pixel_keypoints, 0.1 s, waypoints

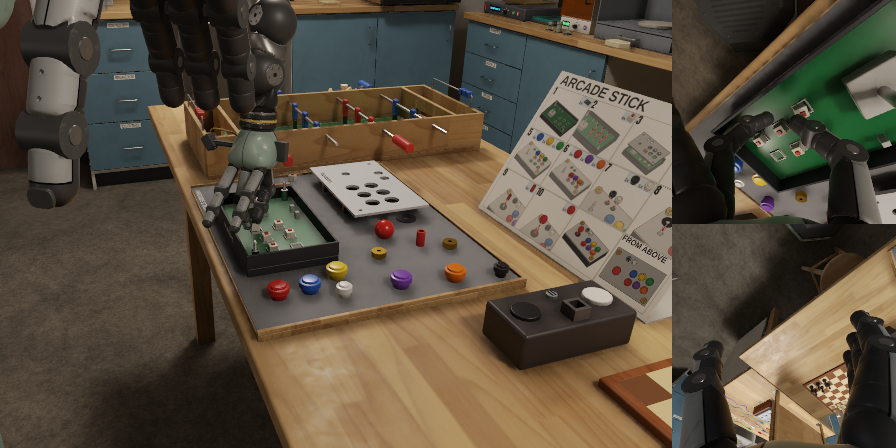R -96 -54 315, -2 90 44, 23 -42 88, 126, tips 0 -75 145, 23 74 147, 0 74 147, -23 74 147. L -137 -11 1033, -9 96 27, 36 -22 91, 15, tips 0 14 142, 23 -103 129, 0 -18 146, -23 -102 129. Base. Camera 507, 2 -90 -44

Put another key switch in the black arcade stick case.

R281068506222406505371289503 L421384505426485517406497490t500531507i500499499m500501500r500500500 B500500500
